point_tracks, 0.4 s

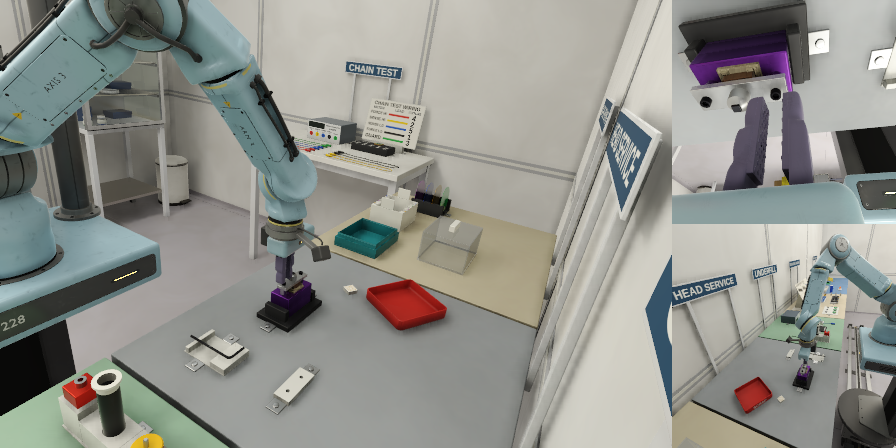R -102 99 759, -10 92 39, -46 30 -84, 12. Camera 498, 10 -91 -39
0: (284.7, 216.6, 0.712)
1: (286.2, 271.2, 0.772)
2: (276.5, 278.1, 0.745)

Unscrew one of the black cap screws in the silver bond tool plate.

0: (283.7, 214.7, 0.715)
1: (288.8, 272.6, 0.764)
2: (271.8, 272.5, 0.758)
